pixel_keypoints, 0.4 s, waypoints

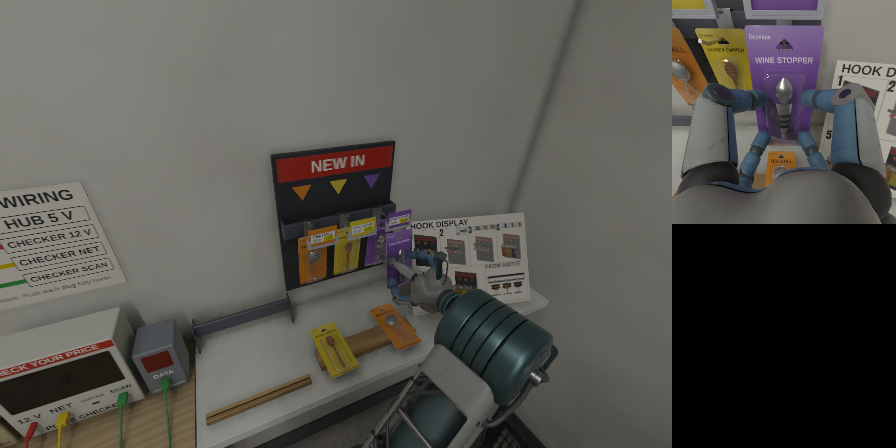R 180 121 782, -39 -29 87, 70 51 49, 67, tips 0 -43 156, 43 0 157, 0 43 157, -43 0 157. Base. Camera 728, 0 -87 -50

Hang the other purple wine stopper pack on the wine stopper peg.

R587593543551550537566566530t500519494i470500489m500471489r529500489 B500500500
